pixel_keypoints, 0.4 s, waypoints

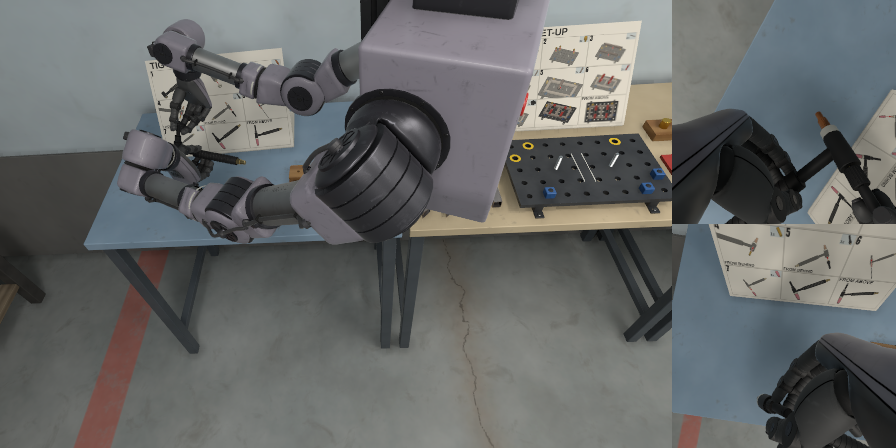R -402 -246 1112, -39 91 12, 27 -1 96, 14, tips 15 30 124, 22 59 125, 5 58 125, -12 43 56, -28 40 51. L -356 -178 1125, 33 -53 78, 9 -81 -58, 14, tips 15 -31 124, 22 -61 126, 5 -60 125, -12 -60 122, -30 -55 109. Base. Camera 1803, -7 -63 -78

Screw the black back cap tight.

R338282493344355498341356501t500502500i500502500m500503500r500498508l500497507 L333426499362391503363401496t505463482i498524489m500512494r499503499l500500500 B500500500
